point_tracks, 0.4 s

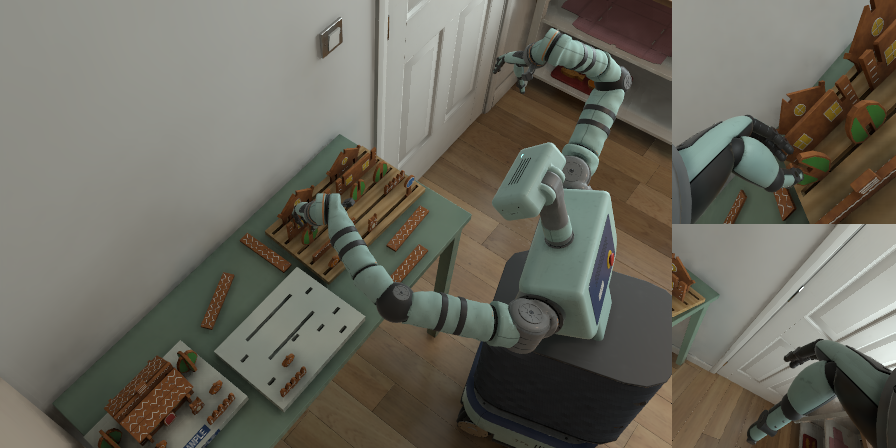R 473 -393 1866, 4 56 83, -59 -66 46, 81, tips 13 -10 103, 18 89 104, 3 90 105. L -75 2 1853, 4 56 83, 74 54 -40, 21, tips 13 -23 105, 18 -56 106, 3 -56 105. Base. Camera 1647, -4 -55 -83
0: (516.4, 45.0, 1.766)
1: (521.6, 89.4, 1.843)
2: (495.3, 68.8, 1.889)
3: (0.013, -0.010, 0.103)
4: (0.018, 0.089, 0.104)
5: (0.003, 0.090, 0.105)
10: (303.9, 197.7, 1.754)
11: (312.6, 228.0, 1.845)
12: (301.8, 219.9, 1.861)
13: (0.013, -0.023, 0.105)
14: (0.018, -0.056, 0.106)
15: (0.003, -0.056, 0.105)
base: (0.000, 0.000, 0.000)

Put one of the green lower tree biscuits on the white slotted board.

10: (305.1, 207.4, 1.788)
11: (313.8, 236.4, 1.879)
12: (303.2, 228.2, 1.896)
13: (0.012, -0.022, 0.104)
14: (0.018, -0.057, 0.105)
